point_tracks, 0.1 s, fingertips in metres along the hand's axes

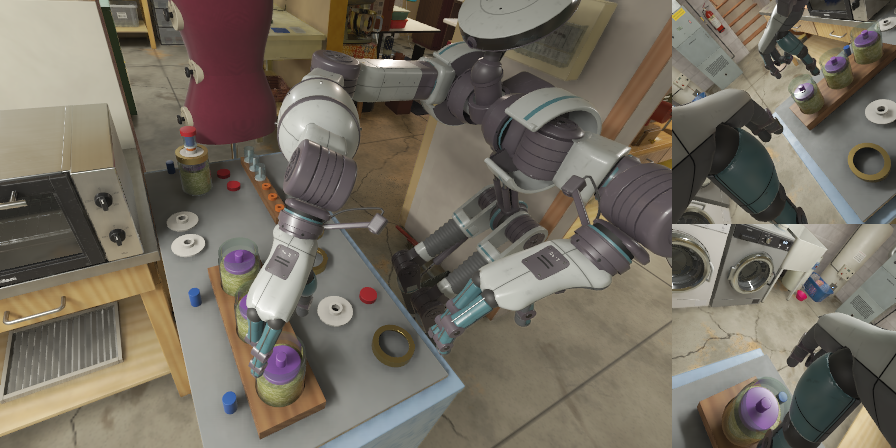R -84 172 542, -12 77 63, -46 52 -72, 70, tips 21 -4 153, 22 117 155, 9 55 93. L 216 148 515, -11 75 65, 96 -10 27, 119, tips 22 14 152, 30 -130 154, 6 -130 154. Camera 673, 11 -76 -64
0: (282.3, 283.1, 0.466)
1: (296.1, 314.1, 0.574)
2: (262.5, 357.9, 0.509)
3 thumb: (0.021, -0.004, 0.153)
4 index: (0.022, 0.117, 0.155)
5 middle: (0.009, 0.055, 0.093)
10: (519.4, 269.4, 0.437)
11: (521.7, 316.4, 0.533)
12: (441.0, 333.1, 0.496)
13 thumb: (0.022, 0.014, 0.152)
14 index: (0.030, -0.130, 0.154)
15 middle: (0.006, -0.130, 0.154)

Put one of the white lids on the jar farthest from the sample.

0: (289.6, 270.9, 0.473)
1: (299.5, 306.7, 0.576)
2: (272.2, 341.9, 0.522)
3 thumb: (0.021, 0.007, 0.153)
4 index: (0.022, 0.106, 0.155)
5 middle: (0.009, 0.054, 0.093)
10: (519.3, 269.2, 0.437)
11: (521.6, 316.3, 0.533)
12: (441.0, 333.0, 0.496)
